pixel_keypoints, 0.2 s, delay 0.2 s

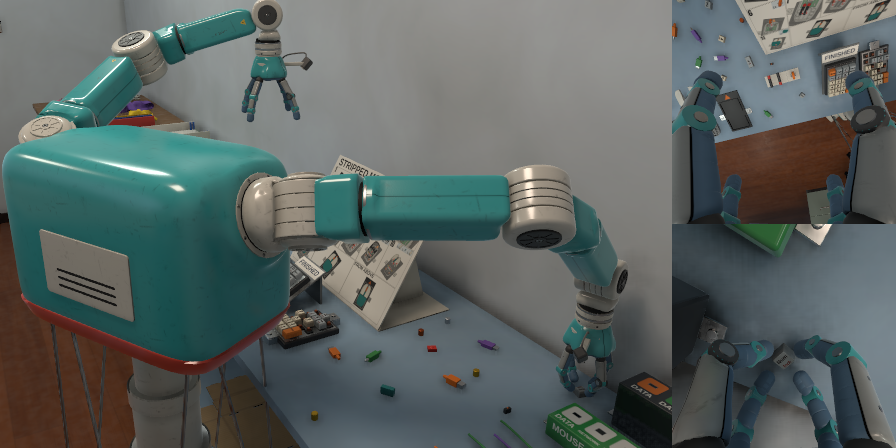R 439 284 1133, -1 93 36, -24 -35 91, 30, tips 0 -22 123, 21 0 123, 0 21 123, -21 0 123. L -152 -259 1460, -1 93 37, 86 19 -47, 126, tips 0 73 123, 73 0 123, 0 -73 123, -73 0 123. Base. Camera 702, 1 -93 -37

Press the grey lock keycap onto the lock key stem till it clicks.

R752654503749753505735731500t500502500i498500500m500498500r503500500 L432252500 B500500500
